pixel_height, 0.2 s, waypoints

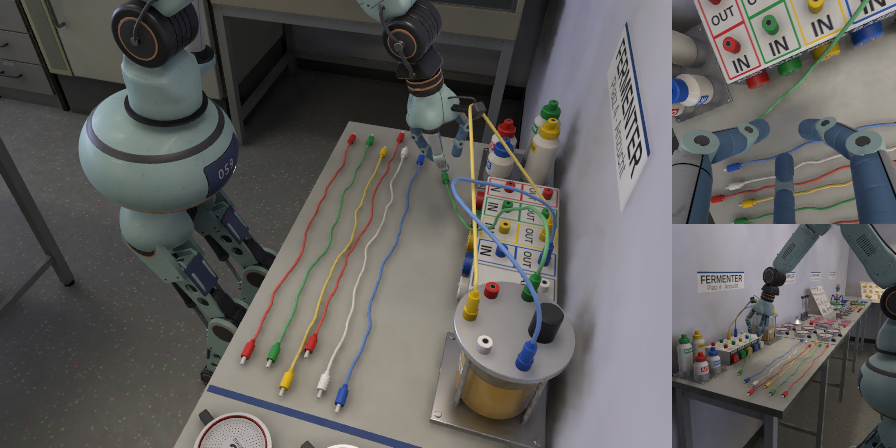R 196 600 809, 32 95 -1, -89 29 -35, 31, tips 0 -23 147, 20 12 147, -20 12 146. Base. Camera 756, -1 69 72, 100 1 0

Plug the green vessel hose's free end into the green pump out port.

R445147142507507505501i501500500m499500500 B500500500
